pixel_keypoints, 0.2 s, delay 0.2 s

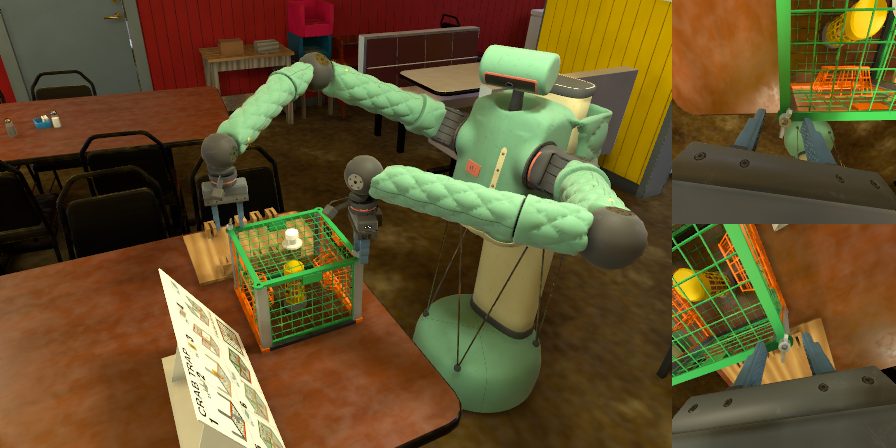R -284 -1 1285, 0 85 52, -96 14 -23, 50. L 61 68 1179, -1 85 52, -18 -52 84, 50. Camera 903, 0 -85 -53

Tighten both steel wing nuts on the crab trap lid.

R388438502400488516385507486 L525477500511534487536546513
